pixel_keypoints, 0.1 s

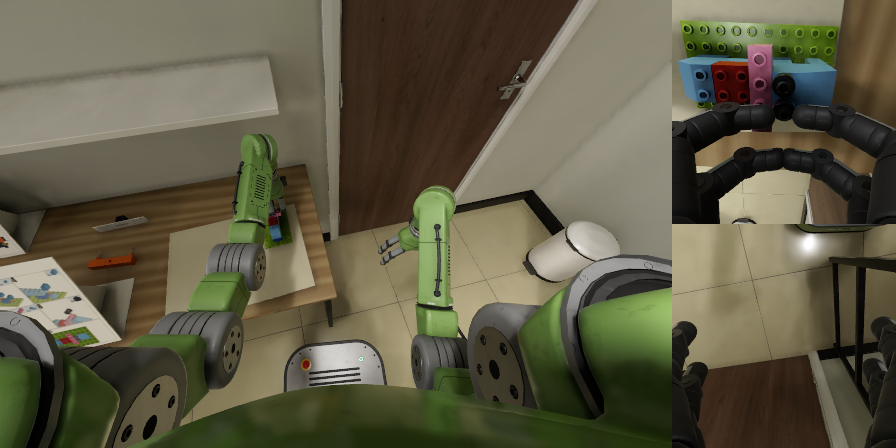R 214 92 746, 0 52 85, -100 8 -5, 126, tips 18 -74 147, 18 74 147, -18 74 147, -18 -74 147. L -201 -61 849, -1 51 86, -28 -83 49, 11, tips 19 13 128, 18 -14 128, -18 -6 130, -18 6 129. Base. Camera 788, 0 -52 -85

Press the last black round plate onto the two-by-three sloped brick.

R579514503592540502545546503 L434439502441470498442477504t500494499i500512498m500507496r500493497 B500500500
